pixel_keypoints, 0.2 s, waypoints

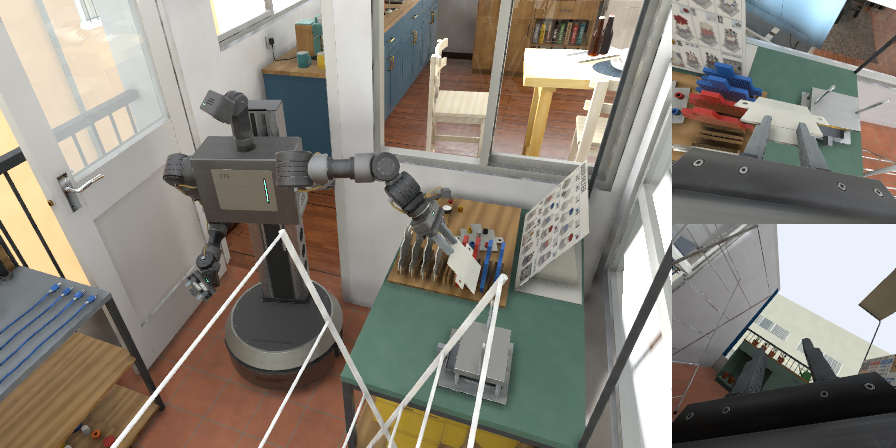R -500 234 1675, 3 5 -100, -66 -75 -6, 50. L 313 58 1296, 66 72 21, -38 56 -73, 35. Base. Camera 1862, -6 -80 -59

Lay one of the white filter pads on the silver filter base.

R367588500 L580488504612533504613526484 B500500500
